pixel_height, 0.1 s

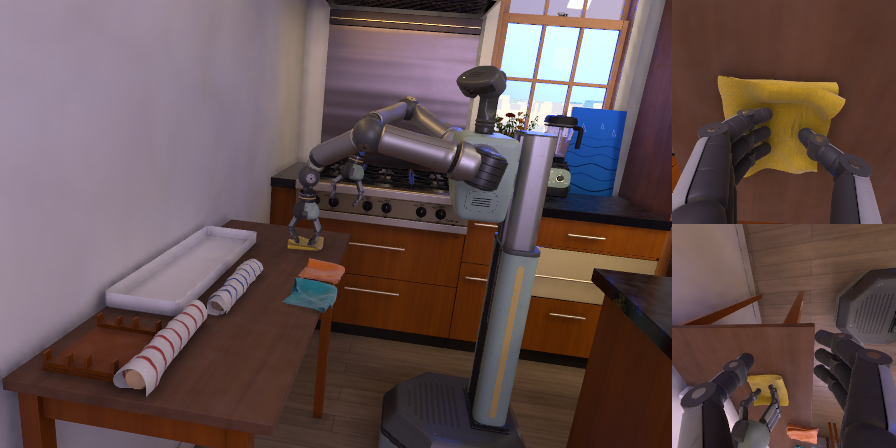R 69 409 1877, -20 98 -6, 97 19 -15, 70, tips 0 -45 145, 23 43 146, 0 43 146, -23 43 147. L -70 526 1657, 0 100 1, -100 0 9, 31, tips 0 26 145, 23 -22 146, 0 -23 146, -23 -22 146. Base. Camera 545, 2 27 96, 100 -8 0

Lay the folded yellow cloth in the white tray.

R343198136500500500500t500501500i500500500m500500500r500500500 L307241016500501500501t500500500i500497501m500499500r500497501 B500500500
